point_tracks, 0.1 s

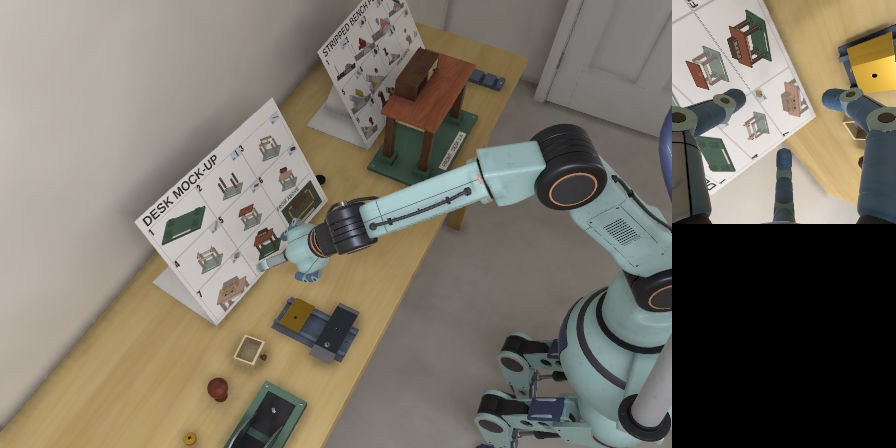R -107 72 1205, -53 25 81, -8 94 -35, 81, tips 0 -48 147, 42 24 147, -42 24 147. Base. Camera 1167, 1 -59 -80
0: (311.7, 245.1, 1.108)
1: (284.8, 235.1, 1.222)
2: (279.4, 282.6, 1.187)
3: (0.000, -0.048, 0.147)
4: (0.042, 0.024, 0.147)
5: (-0.042, 0.024, 0.147)
base: (0.000, 0.000, 0.000)

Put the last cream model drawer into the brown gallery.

0: (308.7, 256.5, 1.106)
1: (277.7, 244.8, 1.215)
2: (279.1, 293.9, 1.188)
3: (0.000, -0.048, 0.146)
4: (0.041, 0.024, 0.147)
5: (-0.042, 0.024, 0.146)
